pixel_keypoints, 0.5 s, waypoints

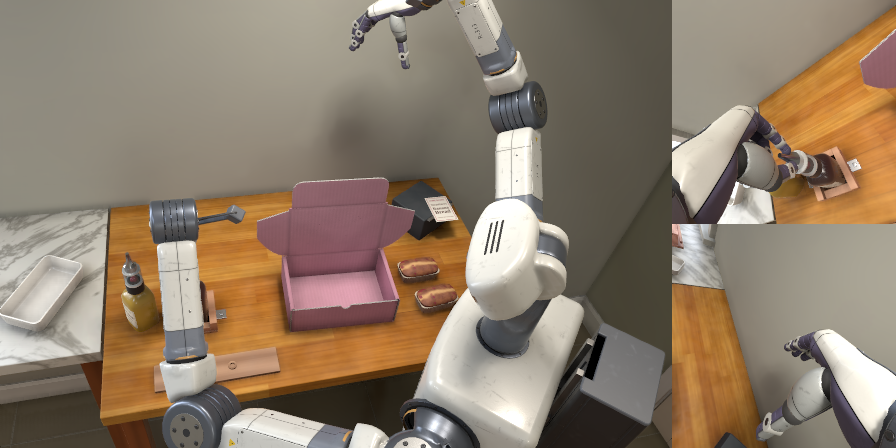R 88 -343 1138, -9 71 70, -85 -42 32, 96, tips 15 -12 123, 21 106 124, 4 106 125, -13 107 122, -28 104 102. L -292 60 1105, -8 71 70, 32 68 -66, 3, tips 15 -33 124, 16 -58 125, 7 -44 68, -10 -41 60, -22 -40 55. Base. Camera 1900, 9 -71 -70

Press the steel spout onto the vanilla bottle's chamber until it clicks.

R551157500 L344477501351553497350535504t500507500i499490500m500501505r500501504l501501504 B500500500
